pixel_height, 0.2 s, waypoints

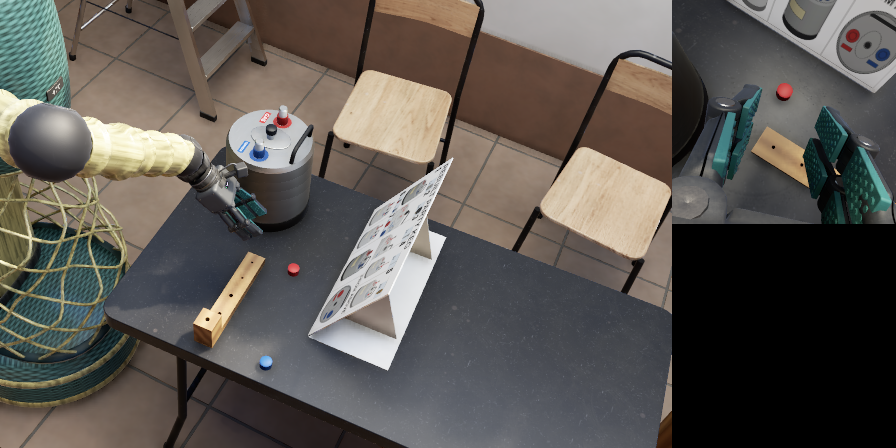R -46 1377 1155, 64 77 -6, -9 0 -100, 48. Camera 1535, 8 76 64, 99 -10 0

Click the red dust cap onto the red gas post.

R264237116500496494500
